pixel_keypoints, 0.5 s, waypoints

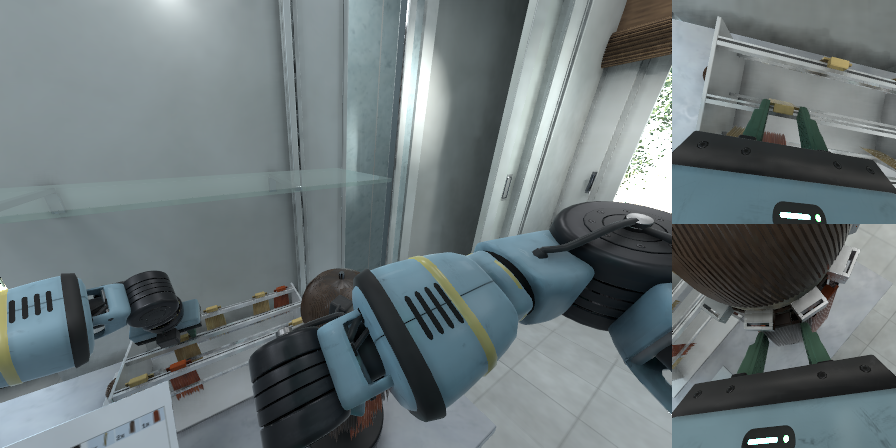R -8 249 359, 11 55 83, 98 5 -17, 46. L -369 266 533, -24 66 71, 88 -16 44, 39. Base. Camera 597, 0 -94 -34

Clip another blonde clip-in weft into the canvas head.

R481737507479728502510737508 L331638507354662496337670516 B500500500
